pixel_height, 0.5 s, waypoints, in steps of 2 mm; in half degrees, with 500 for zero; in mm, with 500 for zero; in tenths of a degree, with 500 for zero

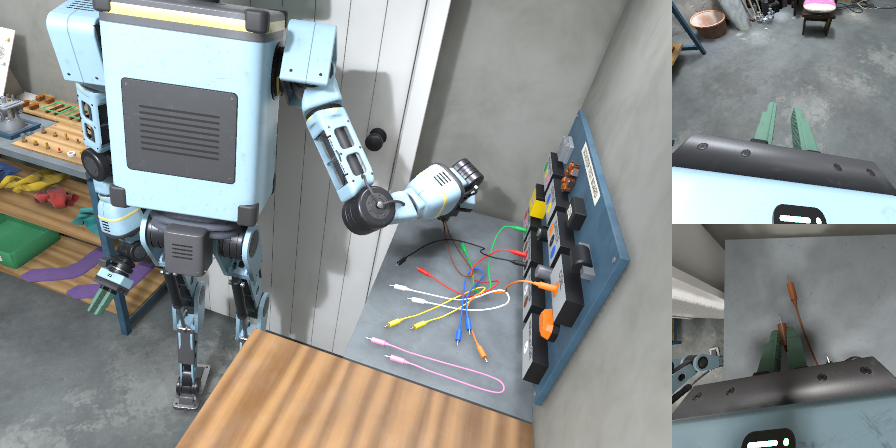R 399 738 1137, 4 89 45, 100 0 -8, 10. L -606 1094 994, -33 55 -77, -84 19 50, 22. Base. Camera 1598, 6 58 82, 99 -11 0

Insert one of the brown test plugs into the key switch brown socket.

R465210461505587498490 L095309252 B500500500
